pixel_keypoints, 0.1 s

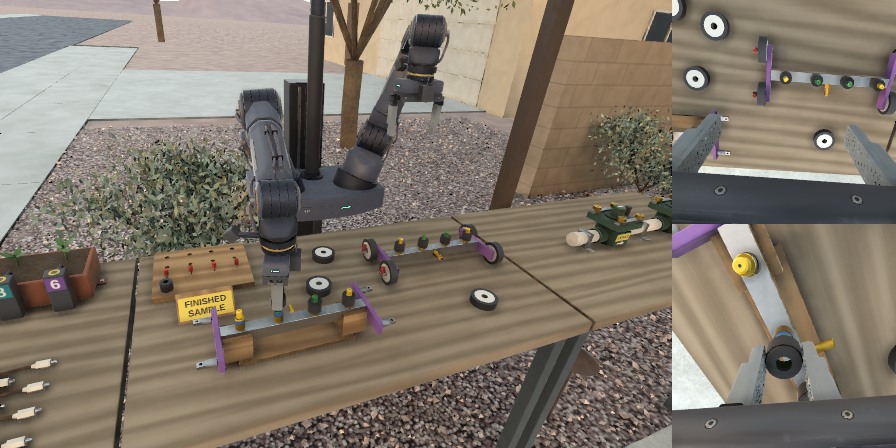R -118 152 782, -6 88 47, -4 -47 88, 31. L 193 -239 966, -6 88 47, 93 -11 34, 110. Base. Camera 641, 6 -88 -47

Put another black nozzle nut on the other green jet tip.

R441539504442617521443607486 L582284500596357500552360500 B500500500
